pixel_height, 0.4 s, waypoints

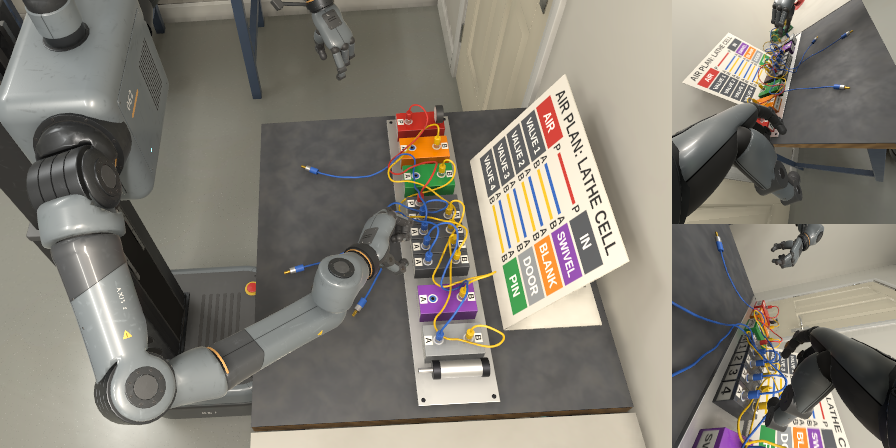R 84 1002 594, 69 70 20, 4 -31 95, 42, tips 17 6 116, 27 85 117, 6 44 75, -13 41 67. L -53 1014 1089, 0 100 1, -59 -1 80, 39, tips 17 -8 116, 27 -85 117, 6 -44 75, -13 -40 66. Base. Camera 1137, -4 84 54, 100 5 0

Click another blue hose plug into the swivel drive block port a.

R387238149495497516498t500502500i500500500m500500500r500500500 L333065121500500500501t500501500i500500500m500500500r500500499 B500500500
